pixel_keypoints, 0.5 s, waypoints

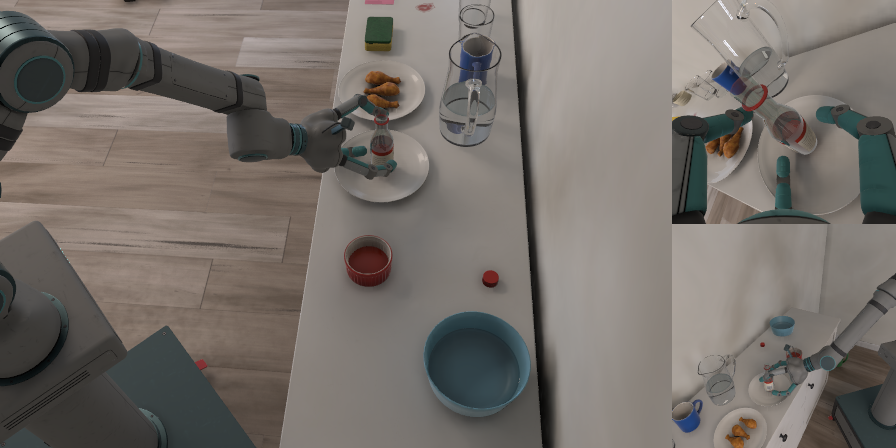R 81 -163 1323, 83 -3 56, -16 95 28, 96, tips 0 -58 179, 51 31 179, -48 26 179. Camera 1868, -7 -58 -81

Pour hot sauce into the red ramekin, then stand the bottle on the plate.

R478376491533336491523424492t500498500i499499500m498502500
